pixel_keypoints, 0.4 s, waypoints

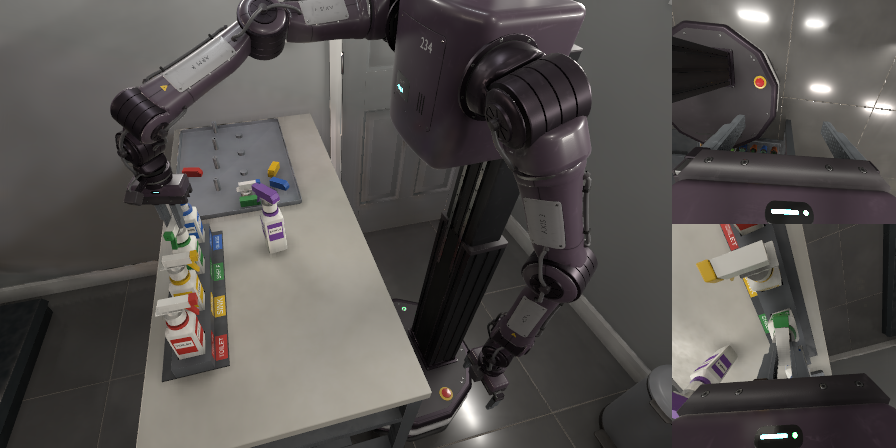R -368 -4 842, 0 72 70, -100 2 -2, 16. L 406 457 1051, 1 72 70, 28 67 -69, 110. Base. Camera 1625, 0 -72 -69

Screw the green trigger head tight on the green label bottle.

R320433500341499493336493506 L652709500 B500500500
